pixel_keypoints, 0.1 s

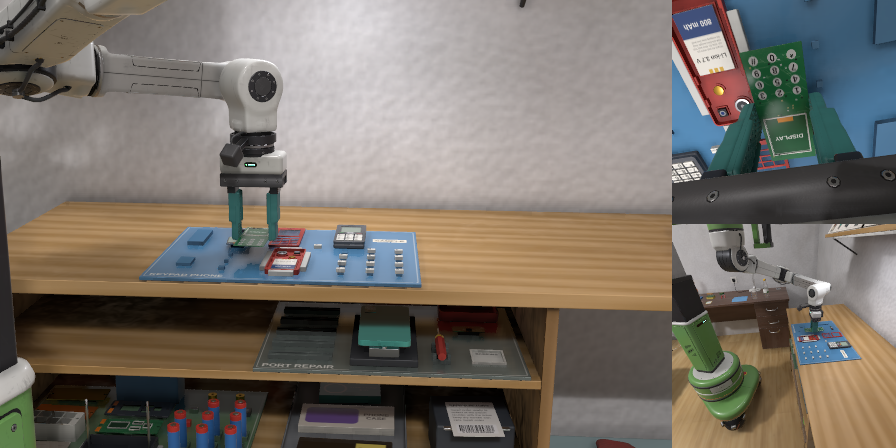R -125 11 1324, 0 97 23, -100 -2 8, 45. Base. Camera 366, 1 -97 -23

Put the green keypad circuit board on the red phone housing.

R437400477459519478419517477
